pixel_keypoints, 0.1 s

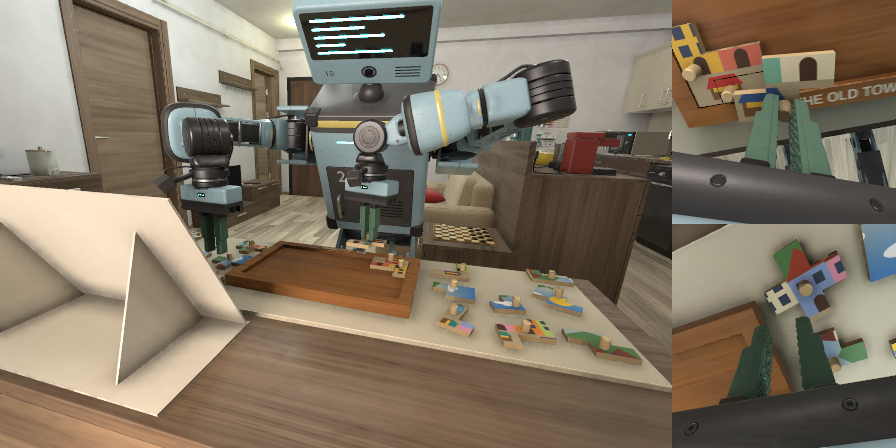R -238 44 636, -1 97 26, -91 -12 40, 21. L 74 21 719, -1 96 27, -74 -19 65, 11. Base. Camera 296, 2 -96 -26

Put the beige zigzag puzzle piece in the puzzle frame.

R362453499375545498360539499 L526438509520515503528518514 B500500500
